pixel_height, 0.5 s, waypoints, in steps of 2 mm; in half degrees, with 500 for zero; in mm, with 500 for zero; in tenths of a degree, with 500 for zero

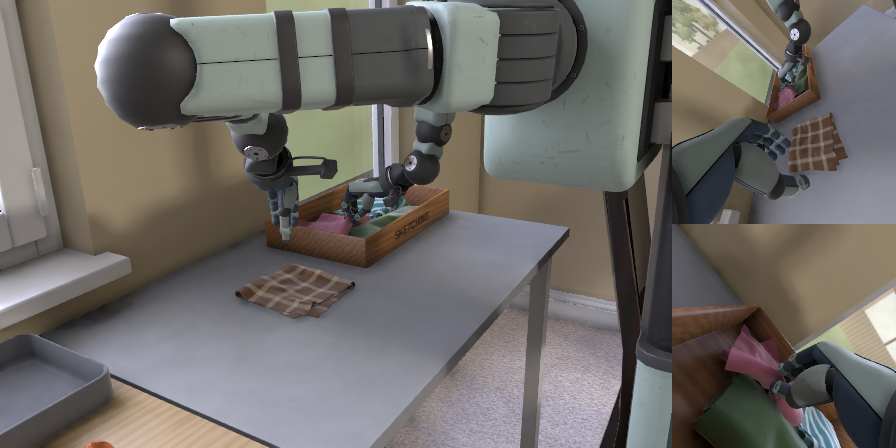R 18 430 1268, -30 93 23, -77 -38 51, 0, tips 13 37 103, 18 49 106, 4 50 106, -11 43 102. L -84 311 887, 1 100 9, -3 9 -100, 40, tips 12 -13 104, 18 -66 105, 3 -65 106, -10 -66 102. Base. Camera 1223, -1 33 94, 100 4 0

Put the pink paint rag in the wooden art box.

R356221394497500496500t503517492i498486494m500492497r500501500 L288226456500500500501t500500500i500500500m500500500r500500500 B500500500
